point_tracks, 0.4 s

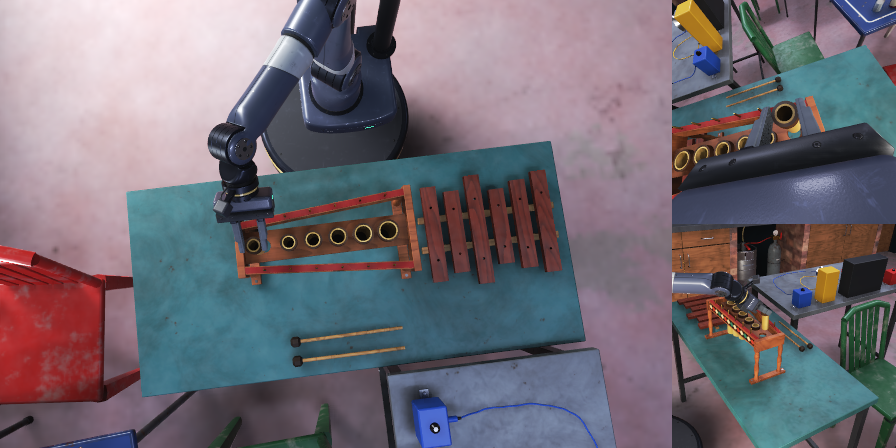R -172 43 1004, 8 85 53, -99 10 -1, 35. Base. Camera 1306, 0 -11 -99
0: (241.6, 193.1, 0.940)
1: (265.4, 242.5, 1.004)
2: (238.8, 245.2, 1.003)
base: (0.000, 0.000, 0.000)

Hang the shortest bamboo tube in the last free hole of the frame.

0: (246.7, 192.5, 0.962)
1: (261.6, 241.6, 1.026)
2: (252.2, 242.6, 1.025)
